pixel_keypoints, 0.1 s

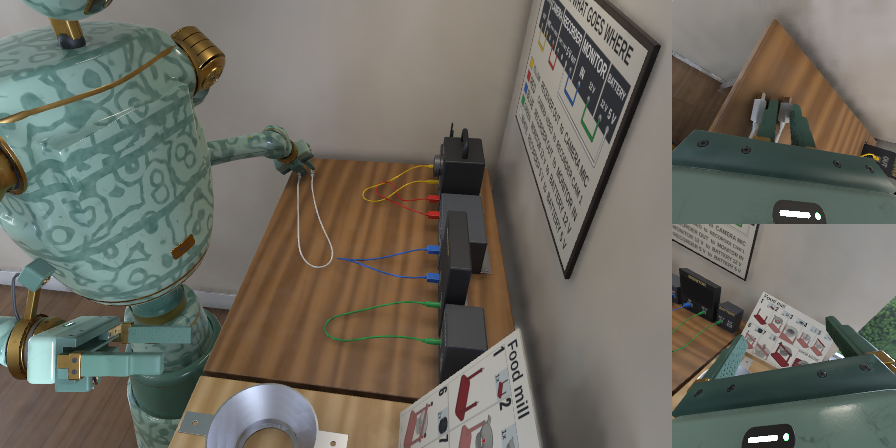R -188 138 521, 100 3 7, 7 0 -100, 110. L -89 -174 1464, 40 24 88, 84 -48 -25, 18. Base. Camera 1632, -3 -78 -62

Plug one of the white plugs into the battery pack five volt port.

R222680501348662501314707501 L454395502476414503469421501 B500500500
